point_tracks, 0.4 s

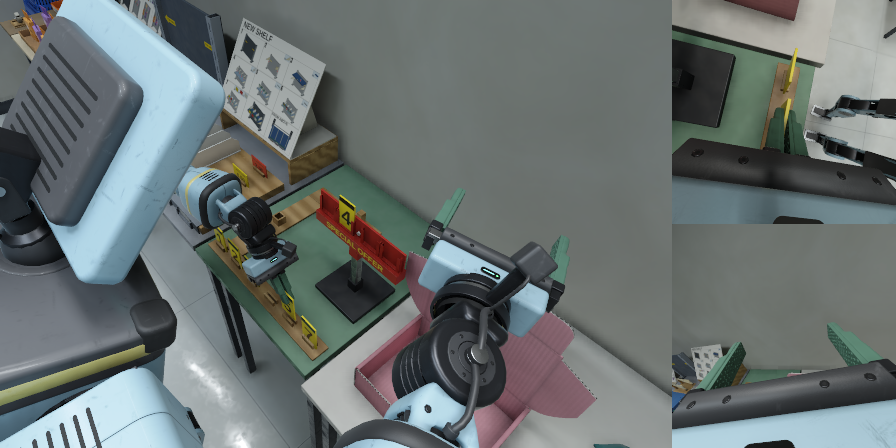R 191 0 503, 48 -58 65, 86 45 -24, 110. L -113 167 1032, 33 87 36, -75 48 -46, 3. Base. Camera 974, 1 -69 -73
0: (475.4, 296.8, 0.424)
1: (451.8, 197.5, 0.518)
2: (562.4, 249.8, 0.487)
10: (265.5, 251.6, 0.988)
11: (281.9, 298.6, 1.026)
12: (290.0, 293.0, 1.037)
base: (0.000, 0.000, 0.000)

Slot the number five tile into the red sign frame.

10: (273.3, 228.5, 0.931)
11: (290.8, 278.9, 0.969)
12: (298.1, 274.0, 0.979)
